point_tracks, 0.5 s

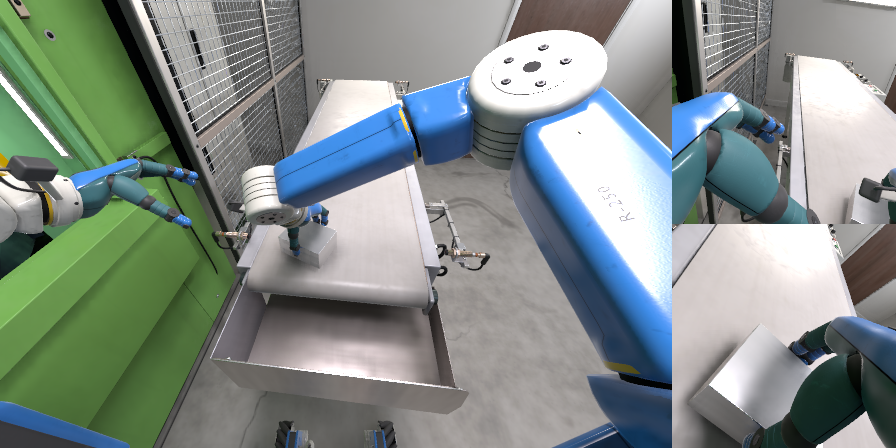R -67 33 565, 0 73 68, 47 -60 64, 82, tips 16 2 124, 21 101 125, 4 98 125. L -259 -46 415, 71 27 65, 29 73 -62, 96, tips 15 12 123, 21 -106 124, 4 -106 125. Base. Head 0 43. Camera 452, 0 -73 -68
0: (302.1, 196.0, 0.483)
1: (294.1, 251.7, 0.532)
2: (318.0, 223.9, 0.598)
3: (0.016, 0.002, 0.124)
4: (0.021, 0.101, 0.125)
5: (0.004, 0.098, 0.125)
10: (90.7, 167.2, 0.337)
11: (182.1, 220.4, 0.379)
12: (188.6, 176.2, 0.451)
13: (0.015, 0.012, 0.123)
14: (0.021, -0.106, 0.124)
15: (0.004, -0.106, 0.125)
base: (0.000, 0.000, 0.000)
head: (-0.002, 0.750)

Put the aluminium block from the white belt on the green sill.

0: (301.2, 188.2, 0.469)
1: (295.8, 243.1, 0.525)
2: (315.5, 220.7, 0.578)
3: (0.017, 0.034, 0.122)
4: (0.021, 0.078, 0.128)
5: (0.004, 0.085, 0.125)
10: (91.3, 169.3, 0.341)
11: (182.3, 221.2, 0.382)
12: (188.6, 177.1, 0.454)
